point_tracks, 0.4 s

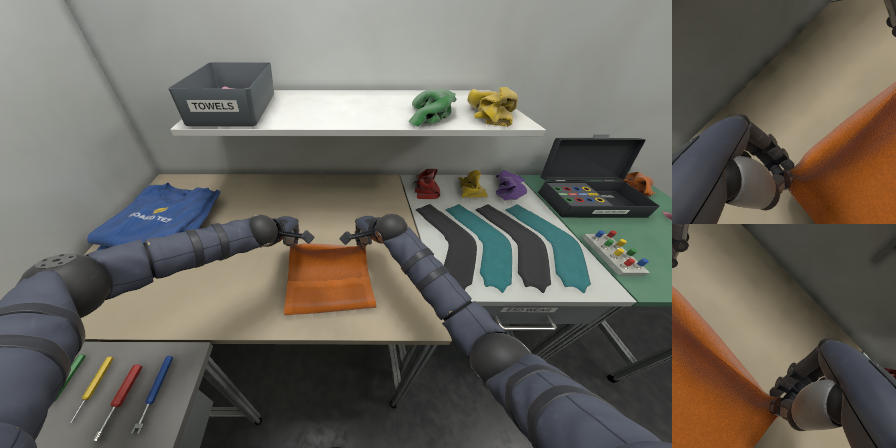R 79 60 803, -4 63 77, -25 -75 61, 0, tips 15 40 125, 22 53 126, 4 51 125, -13 47 122, -28 49 110. L -131 61 794, 2 63 77, -17 76 -62, 0, tips 13 -46 121, 18 -59 126, 4 -54 124, -13 -50 122, -28 -52 109. Base. Head 0 43. Camera 656, 0 -73 -68
0: (365.3, 217.3, 0.711)
1: (361.4, 245.0, 0.797)
2: (359.4, 239.9, 0.810)
3: (0.015, 0.040, 0.125)
4: (0.022, 0.053, 0.126)
5: (0.004, 0.051, 0.125)
6: (-0.013, 0.047, 0.122)
7: (-0.028, 0.049, 0.110)
10: (285.7, 217.5, 0.702)
11: (291.5, 245.6, 0.788)
12: (293.3, 240.3, 0.801)
13: (0.013, -0.046, 0.121)
14: (0.018, -0.059, 0.126)
15: (0.004, -0.054, 0.124)
16: (-0.013, -0.050, 0.122)
17: (-0.028, -0.052, 0.109)
base: (0.000, 0.000, 0.000)
head: (-0.001, 0.749)

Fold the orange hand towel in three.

0: (370.6, 226.4, 0.663)
1: (363.4, 249.7, 0.761)
2: (361.1, 243.7, 0.770)
3: (0.019, 0.078, 0.105)
4: (0.019, 0.031, 0.116)
5: (0.005, 0.041, 0.120)
6: (-0.013, 0.048, 0.122)
7: (-0.028, 0.050, 0.110)
10: (281.6, 227.5, 0.647)
11: (289.9, 251.4, 0.745)
12: (291.6, 245.2, 0.755)
13: (0.019, -0.072, 0.107)
14: (0.019, -0.037, 0.117)
15: (0.005, -0.046, 0.120)
17: (-0.027, -0.052, 0.109)
head: (0.001, 0.750)
